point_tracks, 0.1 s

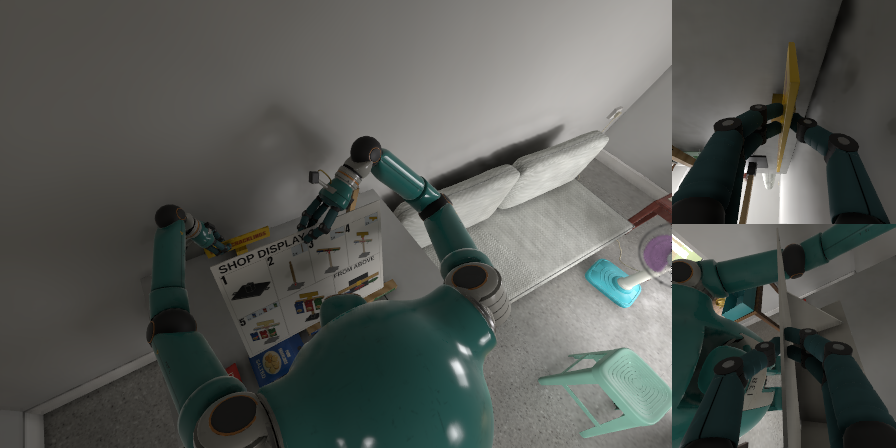R -66 28 688, -57 82 1, -47 -34 81, 0, tips 0 -6 145, 12 6 146, -12 8 146. L -375 70 1005, 28 37 89, -50 -74 46, 2, tips 0 11 145, 12 -8 147, -12 -9 146. Base. Camera 968, 9 -58 -81
0: (336.4, 192.1, 0.688)
1: (308.1, 236.7, 0.680)
2: (304.6, 233.4, 0.697)
3: (0.000, -0.006, 0.145)
4: (0.012, 0.006, 0.146)
5: (-0.012, 0.008, 0.146)
10: (198.8, 231.6, 0.899)
11: (222.0, 241.3, 1.011)
12: (224.2, 246.4, 1.000)
13: (0.000, 0.011, 0.145)
14: (0.012, -0.008, 0.147)
15: (-0.012, -0.009, 0.146)
base: (0.000, 0.000, 0.000)

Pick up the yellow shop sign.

0: (336.5, 191.9, 0.687)
1: (308.1, 236.5, 0.680)
2: (304.7, 233.3, 0.696)
3: (0.000, 0.020, 0.126)
4: (0.012, -0.014, 0.136)
5: (-0.012, -0.018, 0.132)
10: (198.8, 231.6, 0.899)
11: (222.2, 241.6, 1.010)
12: (224.1, 246.2, 1.001)
13: (0.000, -0.018, 0.128)
14: (0.012, 0.012, 0.135)
15: (-0.012, 0.013, 0.135)
